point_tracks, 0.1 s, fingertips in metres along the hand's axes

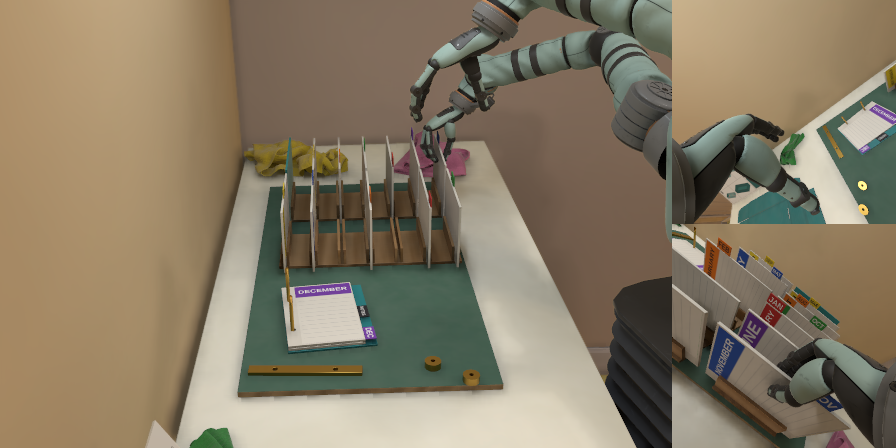R 231 -150 1828, 3 97 26, -100 4 0, 8, tips 13 29 105, 20 48 106, 5 51 105. L 159 -161 1132, 3 90 44, 97 -13 19, 81, tips 13 10 103, 18 -89 104, 3 -90 105. Base. Camera 800, -3 -90 -44
0: (438.1, 102.1, 1.797)
1: (444.3, 155.7, 1.828)
2: (432.0, 156.1, 1.828)
3 thumb: (0.013, 0.029, 0.105)
4 index: (0.020, 0.048, 0.106)
5 middle: (0.005, 0.051, 0.105)
10: (452.2, 19.9, 1.080)
11: (483.7, 103.6, 1.141)
12: (415.0, 110.9, 1.122)
13 thumb: (0.013, 0.010, 0.103)
14 index: (0.018, -0.089, 0.104)
15 middle: (0.003, -0.090, 0.105)
base: (0.000, 0.000, 0.000)

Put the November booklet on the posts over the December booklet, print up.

0: (438.0, 103.7, 1.799)
1: (442.5, 157.2, 1.830)
2: (433.6, 157.5, 1.830)
3 thumb: (0.013, 0.033, 0.105)
4 index: (0.020, 0.042, 0.105)
5 middle: (0.005, 0.047, 0.105)
10: (452.2, 20.0, 1.080)
11: (483.7, 103.6, 1.141)
12: (415.0, 110.9, 1.122)
